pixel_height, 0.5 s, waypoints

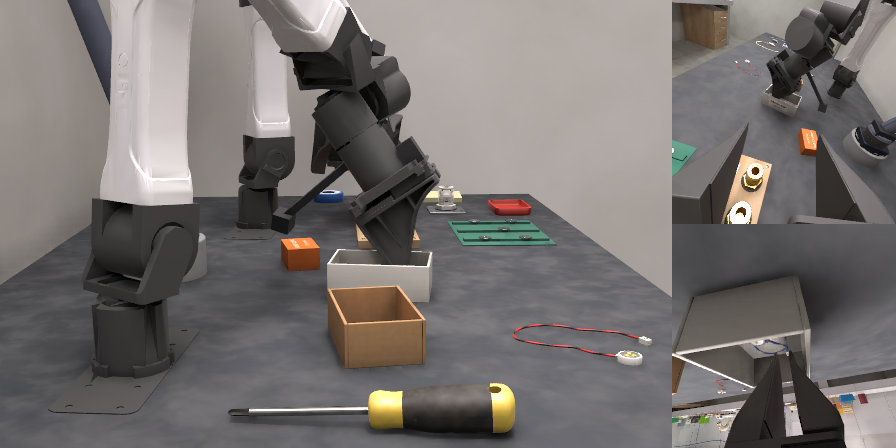R 67 230 902, 56 83 -10, 16 1 99, 12. L 39 101 1161, 8 25 -96, -99 -10 -11, 75. Camera 258, 0 20 98, 100 1 0

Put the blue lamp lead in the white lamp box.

R392210091501500499533 L364129158
